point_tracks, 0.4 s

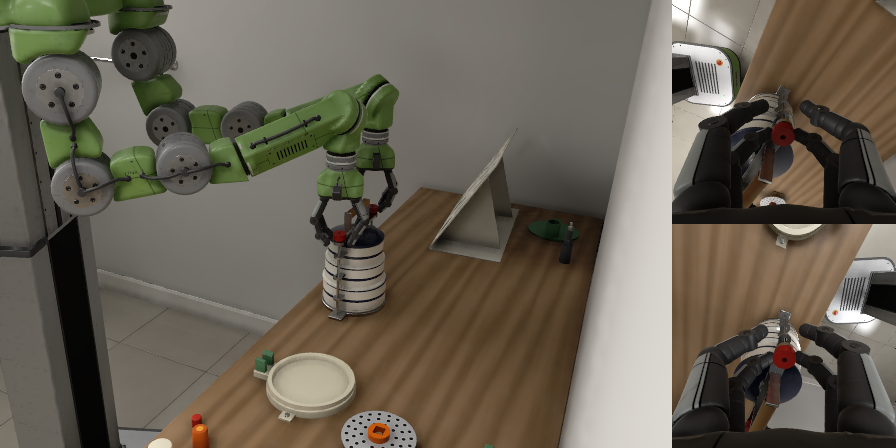R 7 26 1268, -2 92 39, -100 -5 6, 33, tips 18 -25 147, 18 25 146, -18 18 147, -18 -18 147. L 84 -47 1448, -3 92 39, 100 0 6, 33, tips 19 25 147, 18 -25 147, -18 -19 146, -18 18 145. Base. Camera 724, 3 -92 -39
0: (339.7, 180.0, 1.222)
1: (351.3, 236.3, 1.267)
2: (325.2, 235.0, 1.270)
3: (0.018, -0.025, 0.147)
4: (0.018, 0.025, 0.146)
5: (-0.018, 0.018, 0.147)
6: (-0.018, -0.018, 0.147)
10: (373.5, 153.6, 1.401)
11: (382.2, 203.2, 1.450)
12: (359.5, 203.0, 1.447)
13: (0.019, 0.025, 0.147)
14: (0.018, -0.025, 0.147)
15: (-0.018, -0.019, 0.146)
16: (-0.018, 0.018, 0.145)
base: (0.000, 0.000, 0.000)

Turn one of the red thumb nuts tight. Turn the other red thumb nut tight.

0: (337.2, 180.2, 1.222)
1: (347.6, 238.1, 1.259)
2: (323.8, 233.6, 1.278)
5: (-0.018, 0.003, 0.141)
6: (-0.018, -0.003, 0.141)
10: (373.5, 153.6, 1.401)
11: (382.3, 203.1, 1.450)
12: (359.5, 203.0, 1.447)
15: (-0.018, -0.003, 0.140)
16: (-0.018, 0.003, 0.140)
